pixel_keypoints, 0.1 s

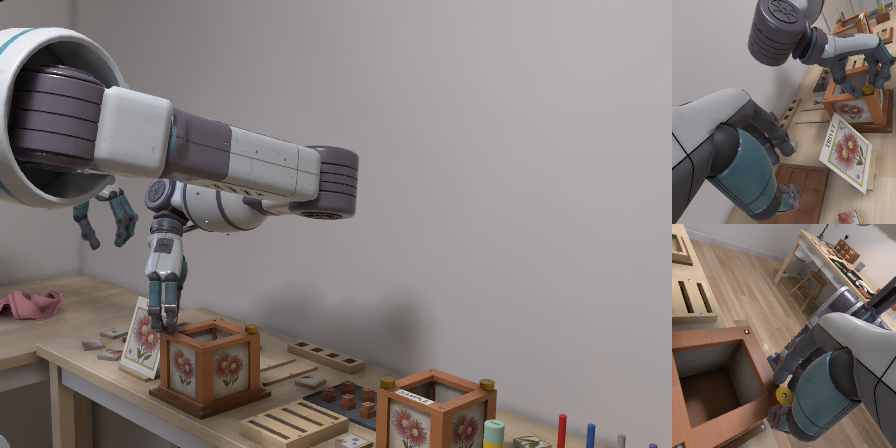R -326 188 1695, -2 99 16, -7 16 -99, 27, tips 21 34 153, 33 81 155, 9 82 154. L -498 33 1894, 15 97 17, -98 14 11, 36, tips 22 -30 153, 34 -87 155, 9 -86 154. Base. Camera 652, 2 -98 -18

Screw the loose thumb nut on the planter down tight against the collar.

R333552501336638498332646504t500508500i500495500m500495500 L261441500258524500285519500t500500500i500501500m500500500 B500500500
